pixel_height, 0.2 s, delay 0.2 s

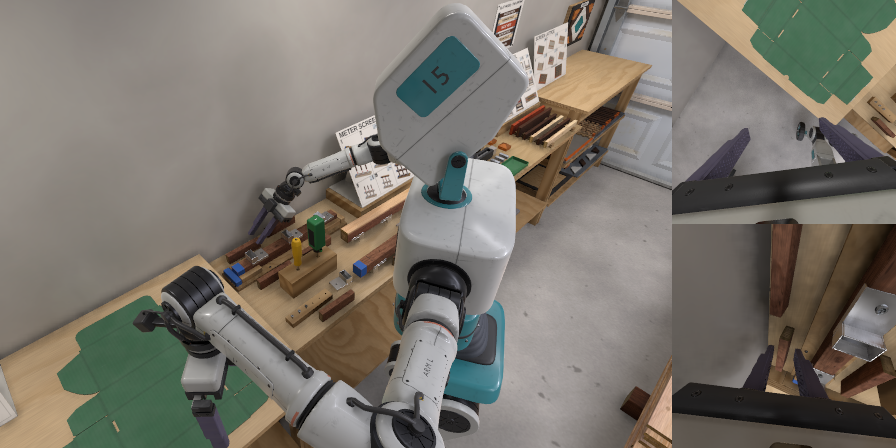R -286 959 1078, -57 79 -23, 66 27 -70, 37. L -184 662 339, 0 100 0, -2 0 100, 128. Base. Camera 1020, 0 64 77, 100 1 0

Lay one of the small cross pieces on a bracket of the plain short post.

R250242034500500500500 L228397358 B500500500
